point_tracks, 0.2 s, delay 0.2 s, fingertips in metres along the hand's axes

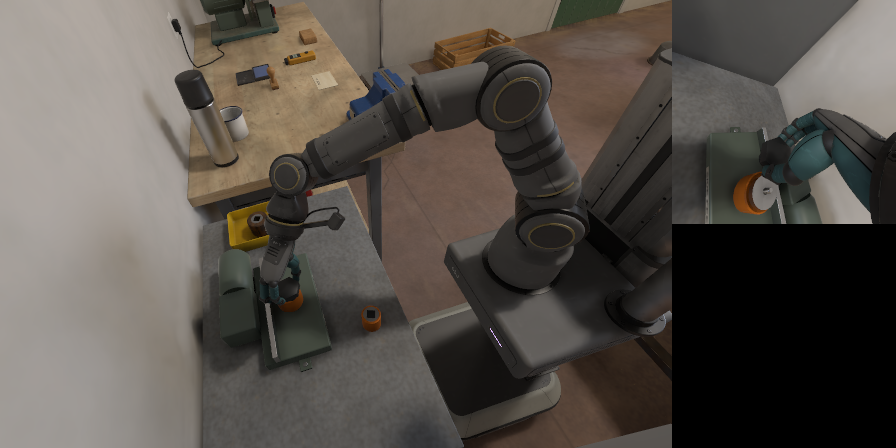R -90 119 591, 11 64 76, -53 68 -50, 34, tips 13 14 104, 18 61 105, 3 61 106. Base. Camera 672, -11 -64 -76
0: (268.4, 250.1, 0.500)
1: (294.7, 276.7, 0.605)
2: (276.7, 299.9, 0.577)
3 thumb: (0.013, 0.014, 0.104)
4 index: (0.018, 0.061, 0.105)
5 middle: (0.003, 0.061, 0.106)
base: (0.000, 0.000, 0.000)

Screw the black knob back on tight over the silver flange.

0: (260.1, 236.6, 0.537)
1: (284.2, 266.6, 0.638)
2: (271.1, 282.0, 0.619)
3 thumb: (0.014, 0.034, 0.100)
4 index: (0.017, 0.049, 0.102)
5 middle: (0.004, 0.053, 0.103)
